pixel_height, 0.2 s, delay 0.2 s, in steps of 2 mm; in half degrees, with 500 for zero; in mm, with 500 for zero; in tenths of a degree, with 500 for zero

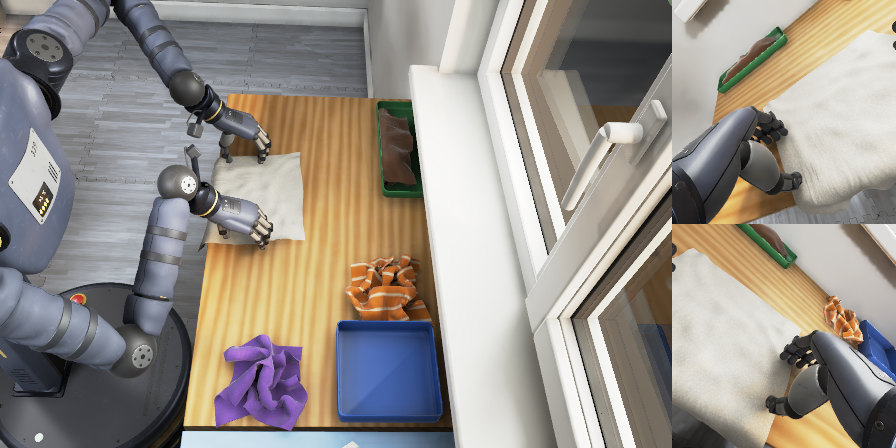R -140 1071 756, 1 100 4, 100 -2 8, 57, tips 15 11 124, 21 83 125, 4 83 125, -12 84 122, -28 86 109. L -156 1071 971, 2 100 -4, -100 2 -8, 58, tips 15 -10 124, 21 -83 125, 4 -83 125, -12 -84 122, -28 -85 110. Base. Camera 1846, 4 80 59, 100 -5 0

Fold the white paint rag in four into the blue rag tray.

R243233386500500500485t500506500i500491500m500492500r500491500l501491500 L244158387500500500485t500494500i500509500m500508500r500509500l500506500
